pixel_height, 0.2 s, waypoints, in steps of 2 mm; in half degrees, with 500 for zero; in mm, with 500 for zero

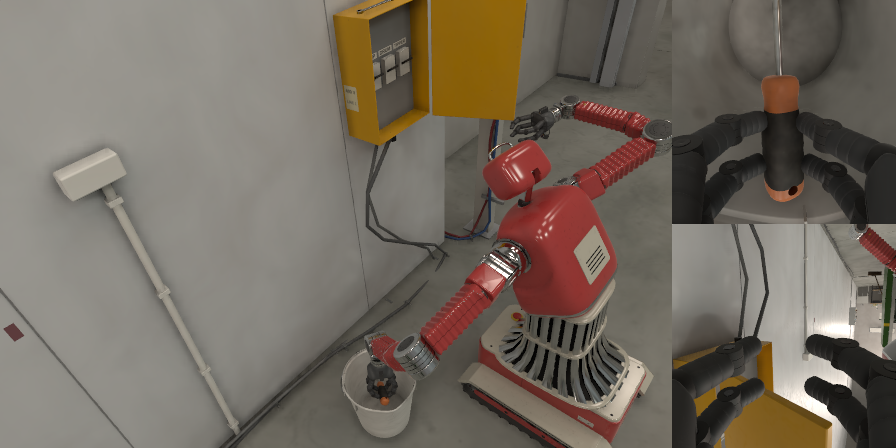R 577 926 1631, -92 17 -34, 35 0 -94, 32, tips 18 -24 147, 18 24 147, -18 24 147, -18 -24 146. L -47 1559 971, -1 99 -17, 100 2 8, 19, tips 18 16 146, 18 -19 146, -18 -20 145, -18 21 146. Camera 1805, -9 61 79, 99 14 0

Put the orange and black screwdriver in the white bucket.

R516132439500500500501t500500500i500500500m500500500r500500501 L383398097500500500485t499472486i500542473m500543472r500457476
